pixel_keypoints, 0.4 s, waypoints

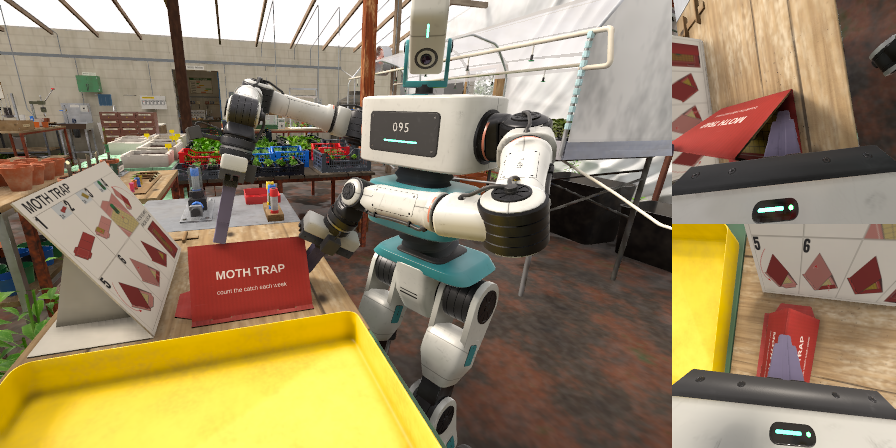R -239 27 710, -20 98 7, -29 -13 95, 0. L -92 124 814, -55 71 45, 83 40 39, 0. Base. Camera 403, 1 -95 -32

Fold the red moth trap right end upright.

R396441505387527508386524508 L485527499463581501454575497 B500500500
